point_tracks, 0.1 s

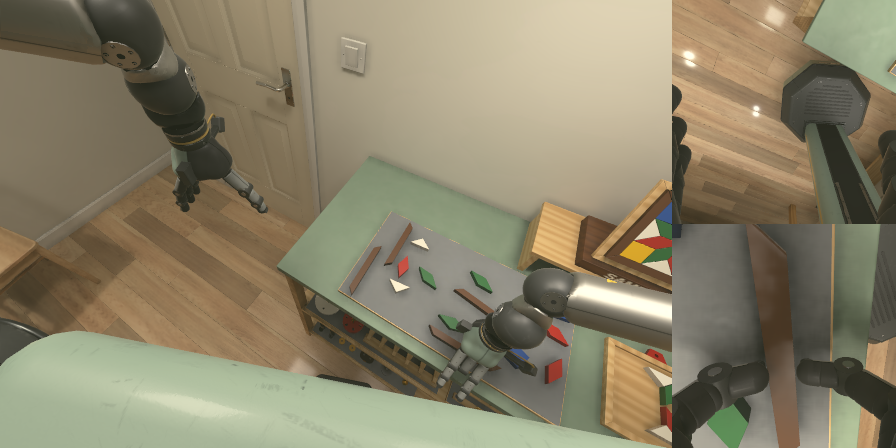R 307 304 653, -1 57 82, -56 68 -48, 16, tips 0 -18 129, 23 98 133, 0 15 131, -23 99 133. L -219 -44 534, 0 58 82, 99 14 -10, 126, tips 0 76 145, 23 -74 147, 0 -74 147, -23 -74 147. Base. Camera 732, 0 -58 -82
0: (486.3, 338.5, 0.554)
1: (465.7, 343.1, 0.661)
2: (460.6, 356.6, 0.644)
3: (0.000, -0.018, 0.129)
4: (0.023, 0.098, 0.133)
5: (0.000, 0.015, 0.131)
6: (-0.023, 0.099, 0.133)
10: (198.1, 151.9, 0.436)
11: (259.0, 205.4, 0.527)
12: (188.5, 195.5, 0.541)
13: (0.000, 0.076, 0.145)
14: (0.023, -0.074, 0.147)
15: (0.000, -0.074, 0.147)
16: (-0.023, -0.074, 0.147)
base: (0.000, 0.000, 0.000)

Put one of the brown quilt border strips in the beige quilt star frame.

0: (486.4, 338.5, 0.554)
1: (465.2, 344.5, 0.660)
2: (461.2, 355.1, 0.646)
3: (0.000, -0.014, 0.129)
4: (0.023, 0.102, 0.129)
5: (0.000, 0.010, 0.131)
6: (-0.023, 0.103, 0.129)
10: (198.1, 152.0, 0.436)
11: (259.0, 205.4, 0.526)
12: (188.5, 195.6, 0.541)
